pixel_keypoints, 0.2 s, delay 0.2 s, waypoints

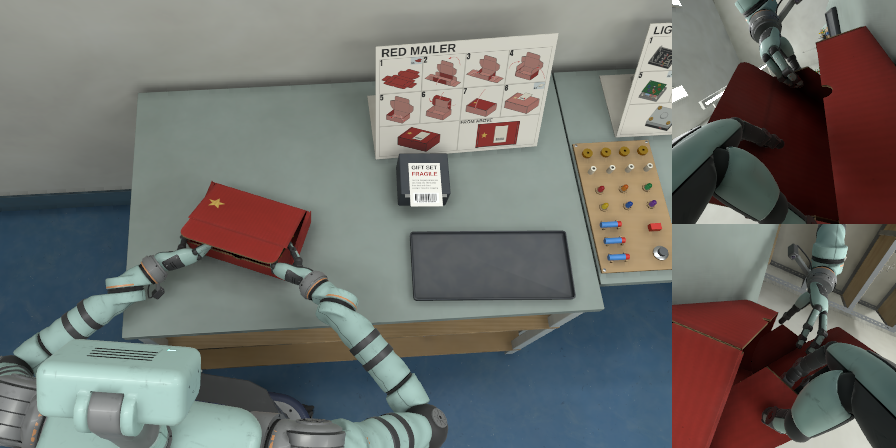R -115 50 1349, -11 -72 68, -98 -4 -21, 3, tips 13 29 104, 17 52 103, 3 37 105. L -300 20 1357, 33 -71 62, -87 3 50, 81, tips 13 11 103, 18 -89 104, 4 -104 100. Base. Camera 1395, 1 -36 -93

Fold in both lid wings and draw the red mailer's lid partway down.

R451596500451532500444532501t499511497i500501500m502486490 L328592486344528485375531479t500500500i500500500m499513506 B500501500
